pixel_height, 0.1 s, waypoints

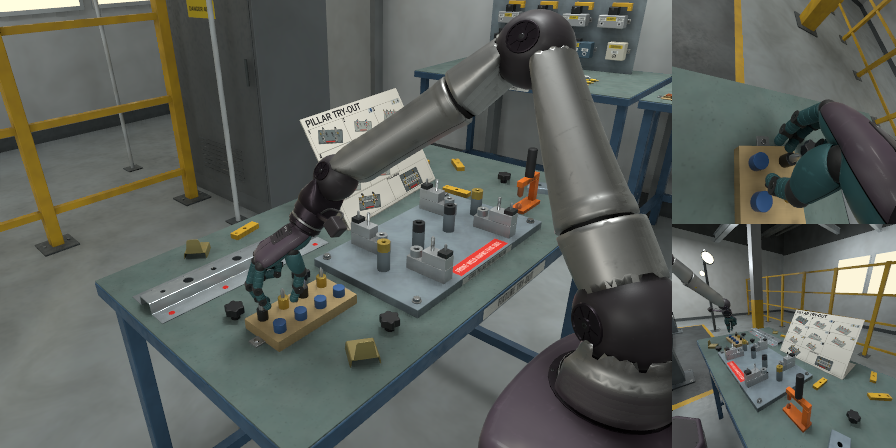R -118 525 766, 0 100 0, -97 0 -25, 33, tips 15 23 124, 23 71 125, 6 71 125, -10 40 66, -22 39 60. Base. Camera 591, -2 45 89, 100 4 0

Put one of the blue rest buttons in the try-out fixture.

R280299062500501499499t500501500i500500500r500500501l500500498 B500500500
